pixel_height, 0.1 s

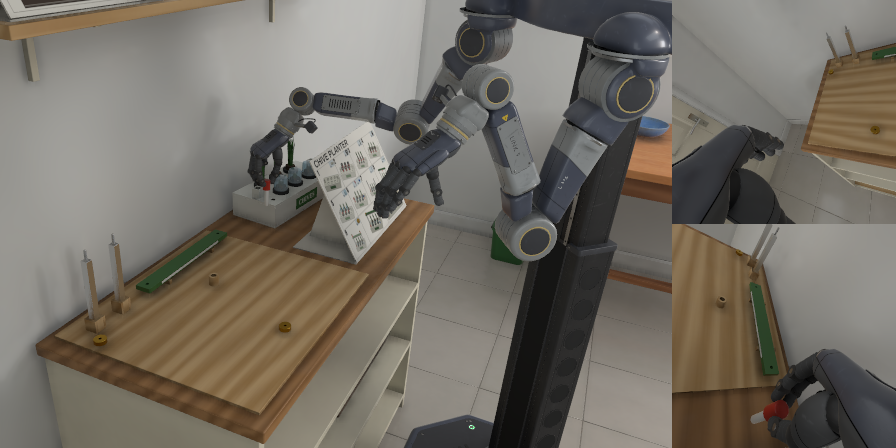R -157 664 1580, 0 100 0, -87 0 -50, 14, tips 15 31 125, 24 60 126, 6 61 125, -10 42 58, -22 41 52. L 154 450 998, 0 100 0, 94 0 35, 96, tips 15 12 123, 21 -106 124, 4 -106 125, -13 -107 122, -28 -104 102. Base. Camera 835, 2 45 89, 100 -5 0

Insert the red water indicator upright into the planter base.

R270173169500500500486t501507498i499495499m500497499r499499500l500500500 L409202385 B500500500
